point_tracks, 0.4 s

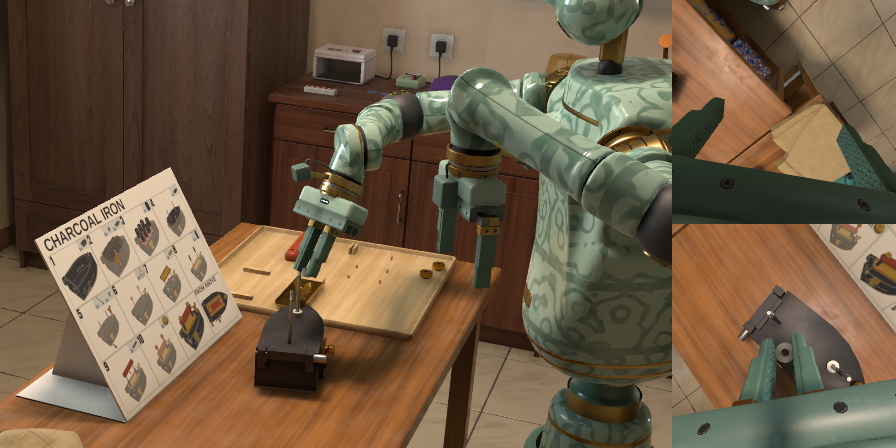R -46 69 1791, -39 92 -4, -72 -28 63, 17. L 165 47 1449, -6 94 34, 29 34 -89, 110. Base. Camera 1635, 6 -94 -33
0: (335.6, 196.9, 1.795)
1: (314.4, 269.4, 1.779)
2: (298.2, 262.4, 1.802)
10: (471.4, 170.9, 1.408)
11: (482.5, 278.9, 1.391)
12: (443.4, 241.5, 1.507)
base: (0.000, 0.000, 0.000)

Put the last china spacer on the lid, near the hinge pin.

0: (326.6, 196.8, 1.780)
1: (307.8, 270.1, 1.762)
2: (293.4, 265.3, 1.776)
10: (471.4, 170.8, 1.408)
11: (482.6, 278.8, 1.391)
12: (443.5, 241.3, 1.507)
